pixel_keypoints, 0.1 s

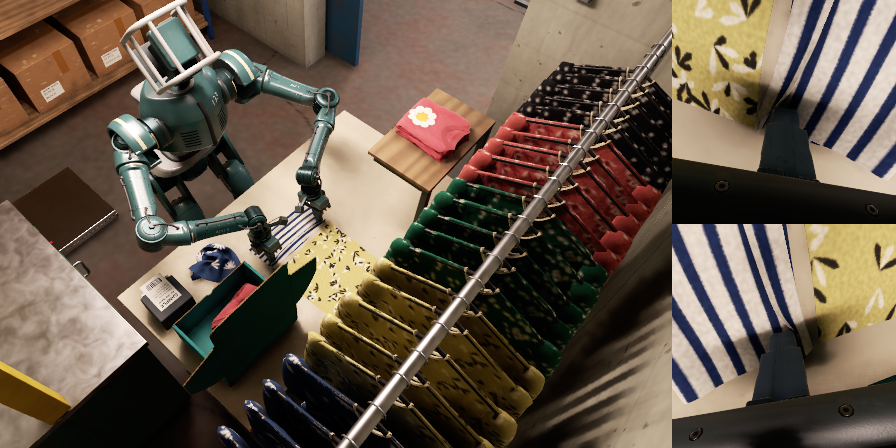R -218 119 1676, 16 66 73, 73 42 -54, 0. L -61 -19 1770, 16 66 74, -74 -41 53, 0. Base. Camera 1501, 3 -54 -84

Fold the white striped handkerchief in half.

R426517501433549501437553500 L476457501479489503485494500 B500500500
